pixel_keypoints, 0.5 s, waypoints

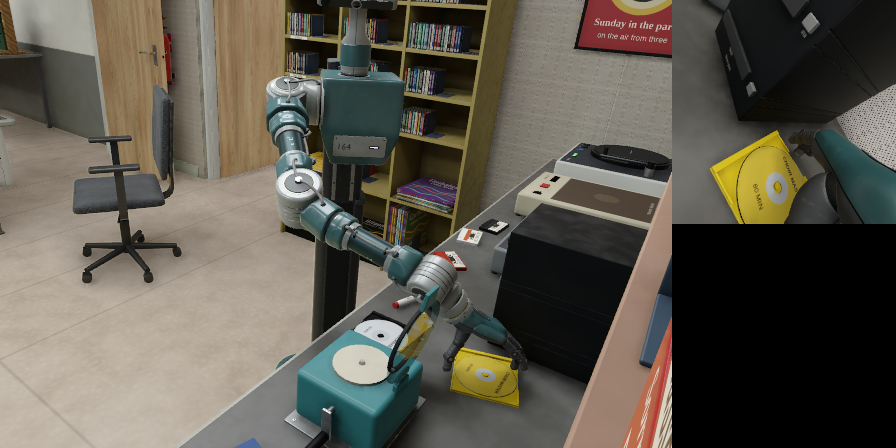R 284 274 988, 5 95 31, 99 -8 9, 96, tips 15 -20 118, 23 120 117, 4 109 125, -14 120 116, -28 113 96. Camera 662, 5 -91 -41

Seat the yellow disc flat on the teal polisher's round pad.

R645629503615716501671706502t500500500i500501499m500500500r500500500l500500500
